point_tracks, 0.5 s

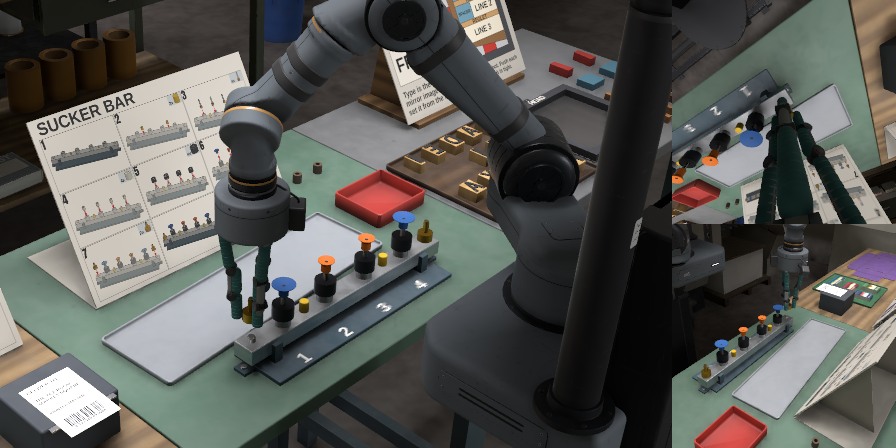R -119 121 1576, -5 85 53, -52 43 -74, 24. Camera 1046, 5 -85 -53
0: (251.1, 237.4, 1.513)
1: (259.2, 301.4, 1.592)
2: (241.3, 316.8, 1.560)

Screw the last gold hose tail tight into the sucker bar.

0: (251.0, 238.9, 1.513)
1: (257.4, 304.4, 1.590)
2: (243.0, 316.7, 1.564)
